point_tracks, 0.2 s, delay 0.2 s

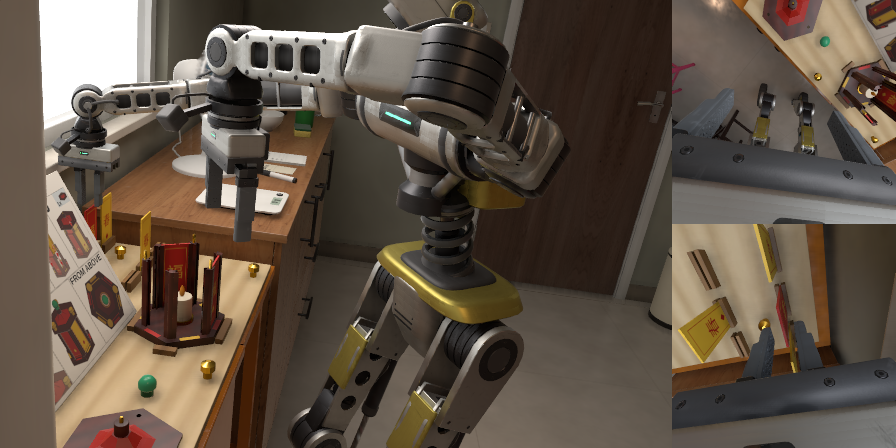R -521 -53 1358, -12 93 35, -99 -14 3, 25. L -143 -12 839, -12 93 35, -45 -37 81, 110. Base. Camera 1373, 12 -93 -35
0: (88.1, 143.1, 1.316)
1: (99.5, 199.6, 1.357)
2: (78.6, 196.7, 1.359)
10: (232.1, 123.6, 0.797)
11: (211.4, 197.1, 0.892)
12: (242.9, 232.4, 0.787)
base: (0.000, 0.000, 0.000)

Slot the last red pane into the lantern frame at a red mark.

0: (88.7, 160.8, 1.328)
1: (100.0, 216.3, 1.370)
2: (79.3, 213.4, 1.371)
10: (232.0, 123.5, 0.797)
11: (211.3, 197.0, 0.892)
12: (242.8, 232.4, 0.787)
